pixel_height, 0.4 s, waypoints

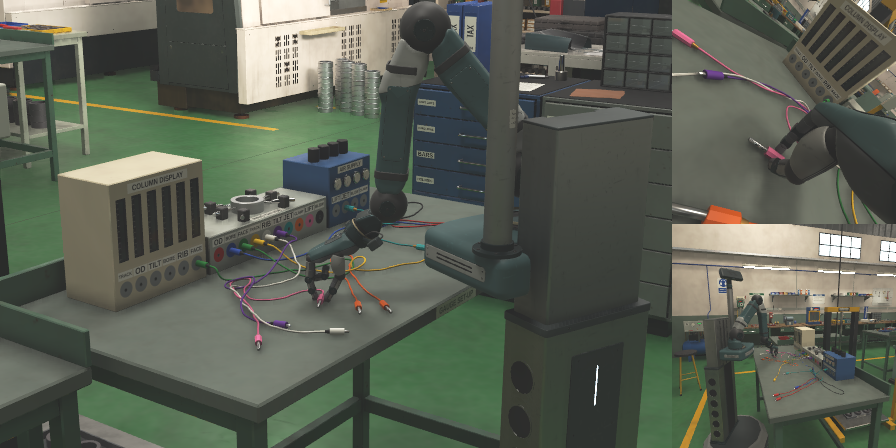R -32 750 2031, -11 99 -3, -98 -11 17, 3, tips 15 33 123, 16 57 125, 7 45 63. Base. Camera 767, 0 28 96, 100 0 0

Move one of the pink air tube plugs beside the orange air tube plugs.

R320292020500500500515t500490501i499511500m500499505
